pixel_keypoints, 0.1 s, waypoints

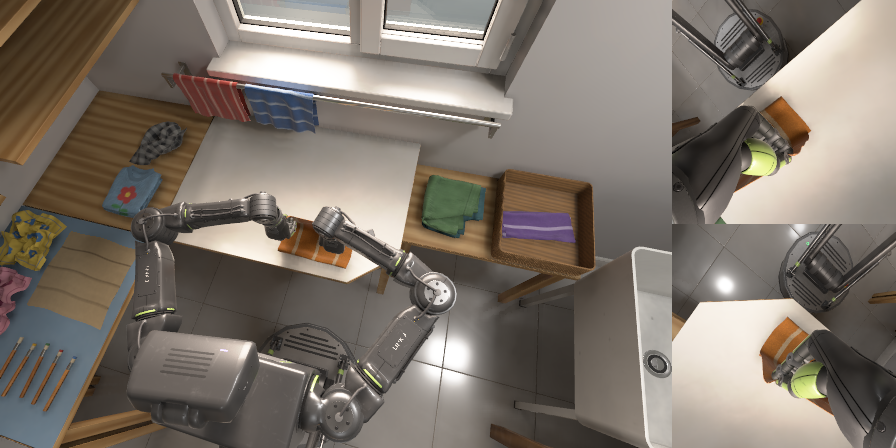R 24 23 1032, 22 -37 90, -14 90 40, 0, tips 13 44 124, 22 46 124, 4 52 126, -13 47 122, -28 49 109. L -170 -18 1066, 23 -36 90, 13 -91 -40, 0, tips 10 -43 124, 18 -50 125, 2 -49 127, -13 -47 122, -28 -49 110. Base. Camera 1887, -7 -39 -92

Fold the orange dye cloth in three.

R497541506506510503505522507t506526488i497489495m500492496r500500500l500500500 L431519505447493505446500505t508474488i502515494m502510495r500500500 B500500500
